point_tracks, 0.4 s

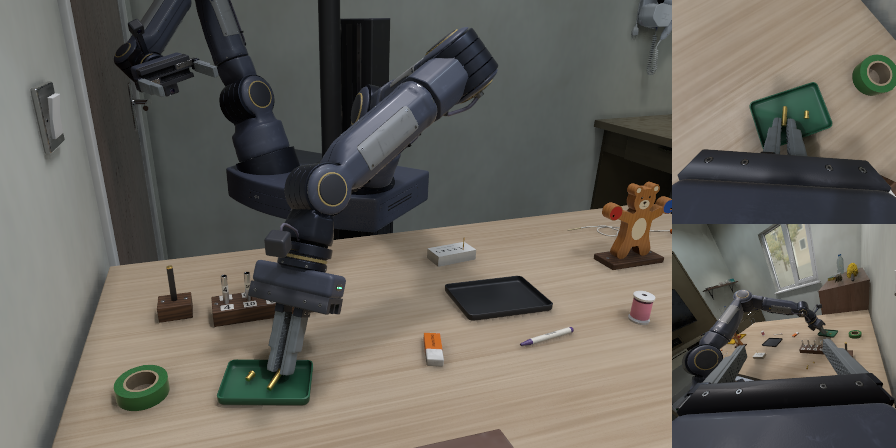R -292 -280 1014, 69 35 -63, -72 46 -53, 110. L -68 174 651, -20 98 -8, -90 -15 40, 8. Camera 426, -2 -93 -37
0: (156.4, 69.3, 1.090)
1: (213.5, 69.5, 1.049)
2: (155.6, 90.2, 0.980)
10: (300.3, 267.7, 0.661)
11: (271.4, 359.0, 0.657)
12: (290.6, 364.7, 0.646)

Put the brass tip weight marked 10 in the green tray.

0: (156.5, 69.3, 1.090)
1: (213.6, 69.6, 1.049)
2: (155.7, 90.1, 0.980)
10: (300.5, 269.0, 0.662)
11: (268.4, 359.2, 0.660)
12: (294.4, 367.0, 0.645)
